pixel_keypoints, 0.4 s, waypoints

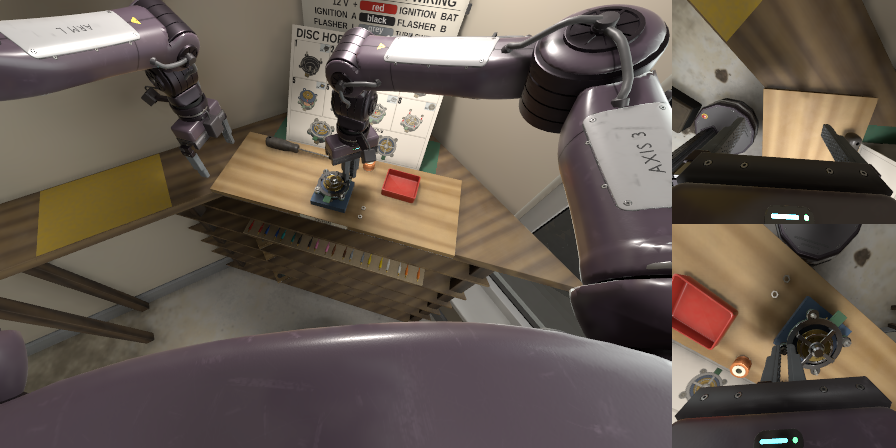R 34 -129 667, -1 50 87, -92 34 -20, 9. L -297 -172 651, 0 50 86, 31 -82 48, 110. Base. Camera 590, 0 -50 -86

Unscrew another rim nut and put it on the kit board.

R515369501515421501509427500 L359333500 B500500500
